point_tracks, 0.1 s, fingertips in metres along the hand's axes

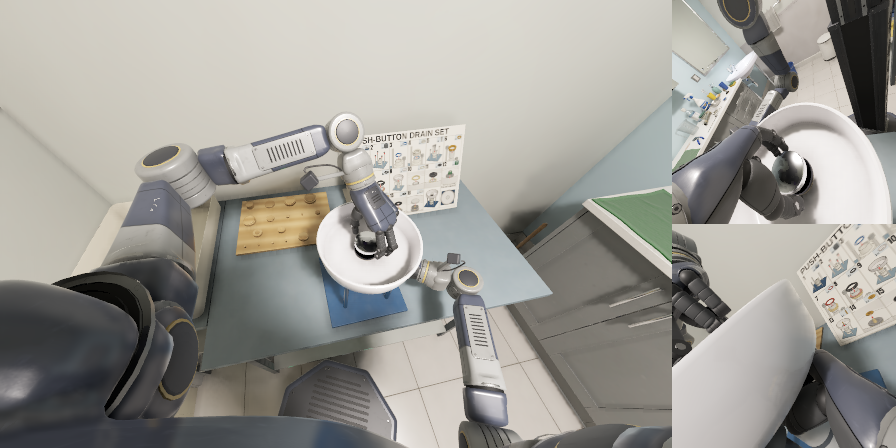R 78 99 587, -97 25 -2, -21 -77 61, 13, tips 15 28 124, 15 67 125, 7 45 62, -10 43 56, -22 42 51. L 73 39 513, -1 62 79, -64 -60 47, 65, tips 15 -7 124, 24 -87 125, 6 -87 125, -10 -40 62, -22 -39 57. Base. Head 13 52. Camera 660, 0 -62 -79
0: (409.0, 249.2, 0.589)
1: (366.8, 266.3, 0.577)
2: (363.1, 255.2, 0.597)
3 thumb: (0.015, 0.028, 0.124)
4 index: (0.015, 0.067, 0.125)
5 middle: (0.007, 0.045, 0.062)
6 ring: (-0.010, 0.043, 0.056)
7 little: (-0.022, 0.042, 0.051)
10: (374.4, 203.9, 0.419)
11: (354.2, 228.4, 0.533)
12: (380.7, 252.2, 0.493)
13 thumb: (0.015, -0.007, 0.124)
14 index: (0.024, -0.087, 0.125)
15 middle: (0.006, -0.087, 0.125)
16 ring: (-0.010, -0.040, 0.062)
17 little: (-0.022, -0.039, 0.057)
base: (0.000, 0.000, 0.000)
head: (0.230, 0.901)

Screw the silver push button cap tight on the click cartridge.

0: (408.6, 249.2, 0.589)
1: (365.6, 264.1, 0.581)
2: (363.4, 257.3, 0.593)
3 thumb: (0.019, 0.063, 0.109)
4 index: (0.021, 0.032, 0.109)
5 middle: (0.007, 0.046, 0.062)
7 little: (-0.022, 0.042, 0.052)
10: (373.1, 204.4, 0.418)
11: (348.6, 233.9, 0.523)
12: (384.4, 246.4, 0.502)
13 thumb: (0.015, -0.006, 0.124)
16 ring: (-0.010, -0.040, 0.064)
17 little: (-0.021, -0.039, 0.058)
